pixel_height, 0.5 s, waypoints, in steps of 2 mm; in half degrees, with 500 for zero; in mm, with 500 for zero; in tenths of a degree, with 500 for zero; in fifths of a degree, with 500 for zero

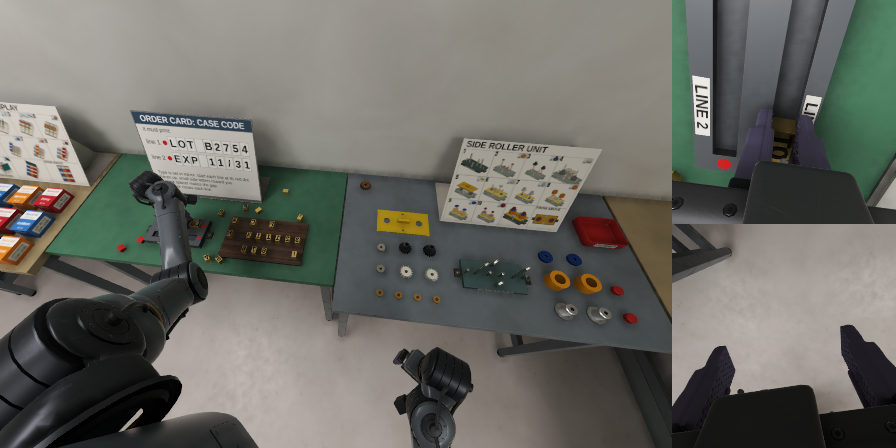R 202 744 6, 0 100 0, 74 0 -67, 94. L -542 766 476, 0 100 2, 12 -2 99, 21. Base. Head 42 59. Camera 1666, 0 85 52, 100 0 0

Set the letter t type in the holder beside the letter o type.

R414373461 L186222448498500500516 B500500500 E499500
